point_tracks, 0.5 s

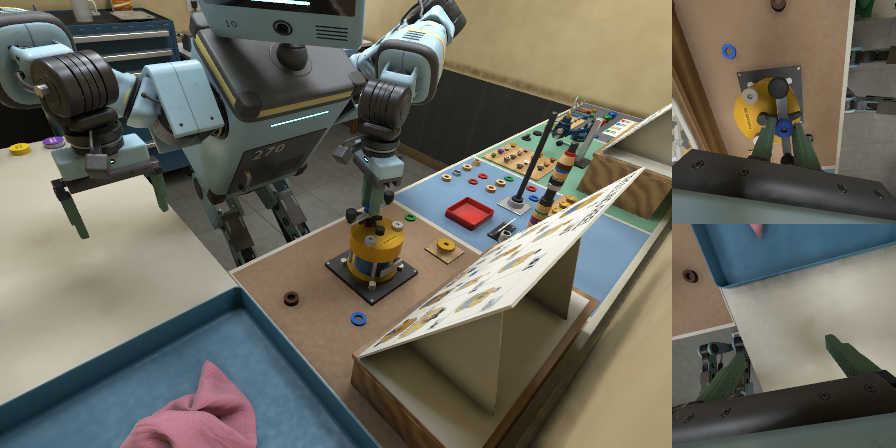R -342 -13 587, -6 79 61, -75 36 -55, 110. L 71 -39 740, -6 79 61, -38 -58 72, 24. Base. Camera 577, 6 -79 -61
0: (98.8, 146.2, 0.514)
1: (164.1, 201.3, 0.623)
2: (77.5, 229.7, 0.551)
10: (377.6, 150.0, 0.667)
11: (365.0, 198.1, 0.756)
12: (374.5, 209.8, 0.724)
base: (0.000, 0.000, 0.000)

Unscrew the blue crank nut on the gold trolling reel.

0: (98.7, 146.2, 0.514)
1: (164.0, 201.3, 0.623)
2: (77.5, 229.7, 0.551)
10: (377.4, 150.0, 0.667)
11: (362.3, 196.4, 0.760)
12: (376.9, 211.8, 0.720)
